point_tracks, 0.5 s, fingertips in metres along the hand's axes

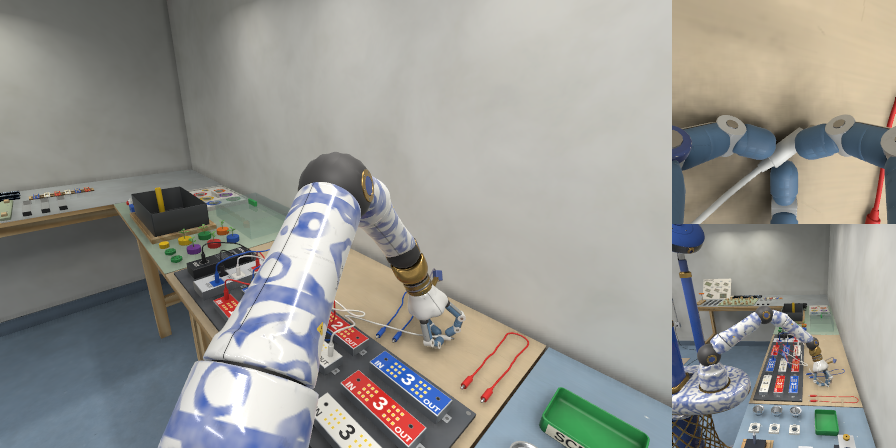R 254 269 768, 45 84 30, 37 13 -92, 15, tips 0 -15 132, 14 8 132, -14 8 132. Base. Camera 538, 1 -93 -37
0: (423.6, 297.2, 0.732)
1: (437.3, 333.0, 0.784)
2: (447.3, 339.8, 0.752)
3 thumb: (0.000, -0.015, 0.132)
4 index: (0.014, 0.008, 0.132)
5 middle: (-0.014, 0.008, 0.132)
base: (0.000, 0.000, 0.000)

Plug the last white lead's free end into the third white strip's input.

0: (423.2, 299.9, 0.735)
1: (437.2, 335.7, 0.786)
2: (446.2, 342.0, 0.756)
3 thumb: (0.000, -0.014, 0.132)
4 index: (0.010, 0.006, 0.133)
5 middle: (-0.015, 0.008, 0.132)
